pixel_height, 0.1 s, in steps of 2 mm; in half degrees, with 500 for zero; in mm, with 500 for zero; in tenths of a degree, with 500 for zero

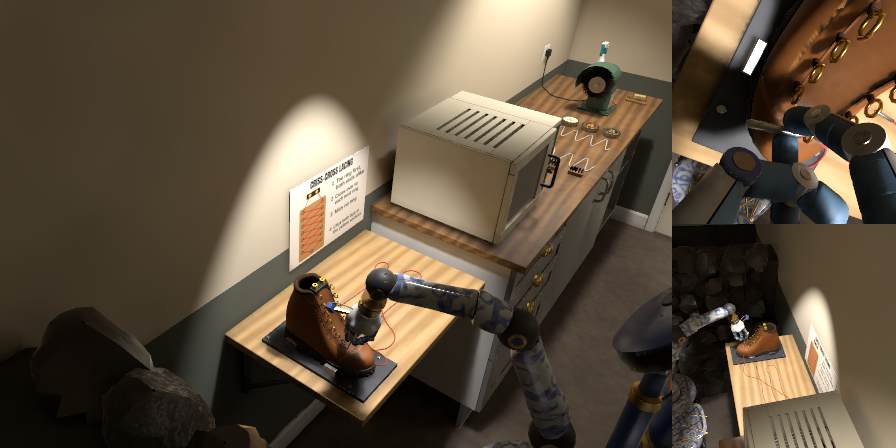R 97 1108 1144, -20 96 22, 59 -6 80, 14, tips 0 28 99, 14 0 147, -3 3 144. Base. Camera 2038, 3 54 84, 100 -5 0

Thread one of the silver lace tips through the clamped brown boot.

R347343465496520511486t500500500i491498496m509500496 B500500500
